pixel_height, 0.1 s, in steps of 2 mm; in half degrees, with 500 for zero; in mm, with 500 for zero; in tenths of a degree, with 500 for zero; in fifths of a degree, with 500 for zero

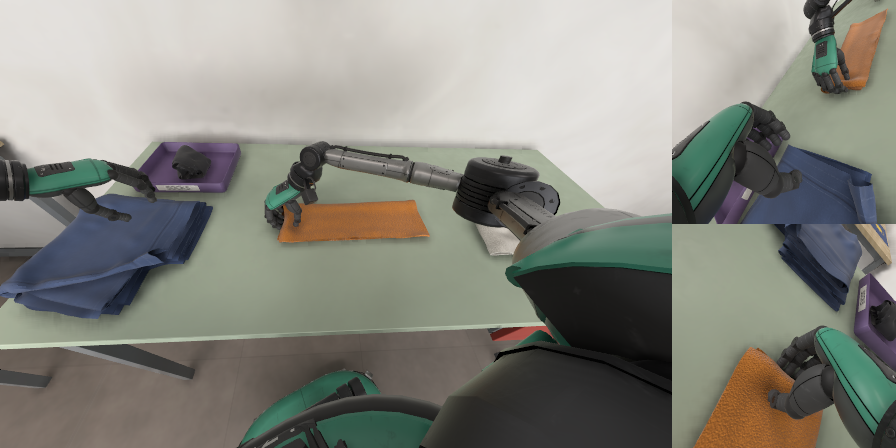R -110 476 403, 10 100 0, -99 10 -7, 29, tips 15 24 124, 21 69 125, 4 66 125, -13 64 122, -27 64 109. L -389 345 325, 21 95 22, -63 31 -71, 42, tips 15 -18 124, 21 -75 125, 4 -76 125, -13 -75 122, -28 -78 109. Base. Head -26 43. Camera 1292, 4 76 65, 100 -5 0

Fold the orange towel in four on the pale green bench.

R287223407500500498491t500504500i500496500m500495500r500495500l500497500 L136205474t500500500i500500501m500500500r500501500
